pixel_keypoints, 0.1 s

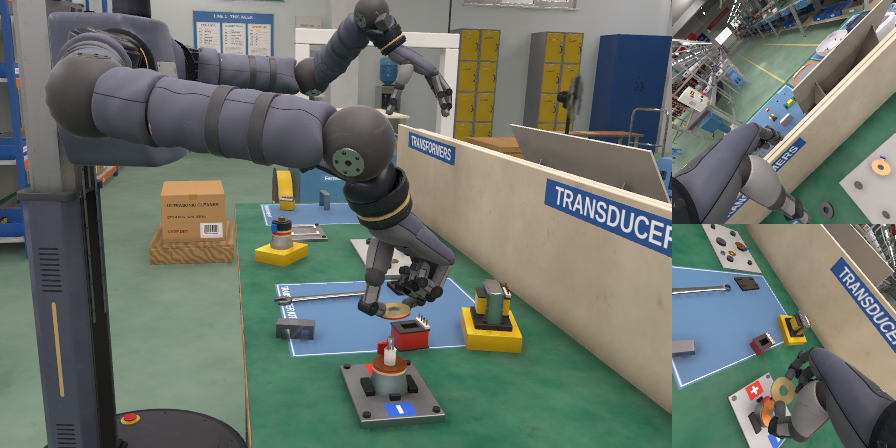R 68 106 702, -12 98 17, 76 -2 65, 19, tips 17 22 108, 17 68 107, 6 45 63, -10 43 55, -22 42 50. L 173 -241 1284, -2 97 24, -100 -3 1, 96, tips 15 12 123, 21 -106 124, 4 -106 125, -13 -107 122, -28 -104 102. Base. Camera 358, 2 -97 -24

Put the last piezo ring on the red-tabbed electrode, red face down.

R569499465548659471561654461t500507497i501493498m500500500r500500500l500500500 L583241500 B500500500
